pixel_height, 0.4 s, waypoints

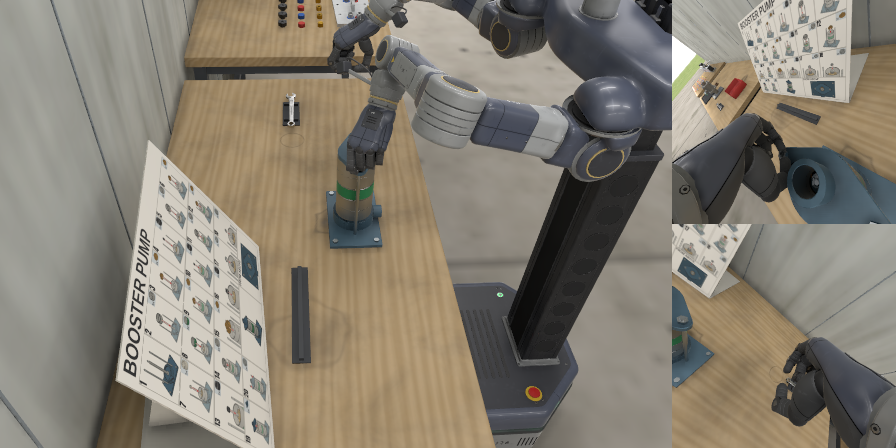R 49 705 1231, 0 100 0, -99 0 -15, 8, tips 17 31 106, 18 63 108, 6 43 74, -10 40 66, -22 39 59. L 68 756 931, 0 100 0, 45 0 89, 2, tips 18 -34 106, 18 -57 108, 7 -45 62, -10 -42 56, -22 -41 51. Base. Camera 959, 2 70 71, 100 -2 0

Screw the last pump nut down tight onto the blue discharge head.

R348072253500500500499t500500500i500499499m500500500r500500501l501499501 L359169200500500500498t500495497i501505498m500500500r500500500l501500500 B500500500
